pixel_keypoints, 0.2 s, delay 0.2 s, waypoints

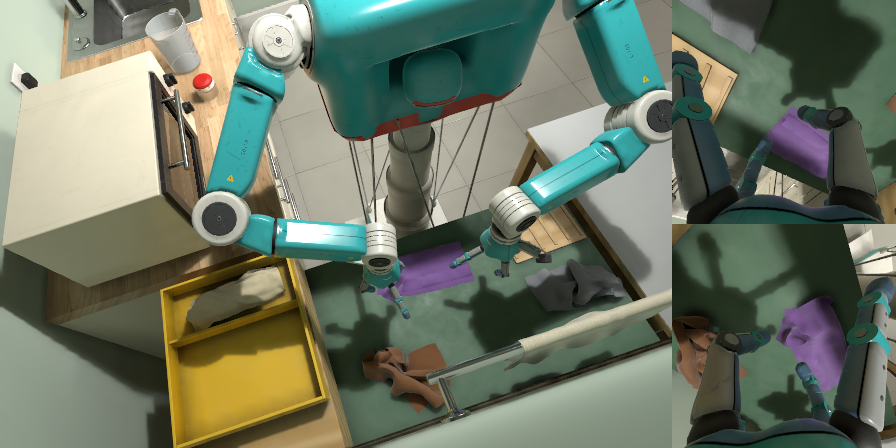R 110 137 947, 14 45 88, 86 -50 12, 44, tips 0 -28 123, 94 0 110, 0 29 123, -96 0 109. L 367 84 935, 15 52 84, 12 84 -54, 44, tips 0 29 123, 96 0 108, 0 -29 123, -96 0 109. Base. Camera 1773, -14 -46 -88

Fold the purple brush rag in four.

R553564528546600525562582525t500507498i501500499m500490497r500500500 L666515501660571500651535501t500500500i500500500m500499500r500500500 B501500500
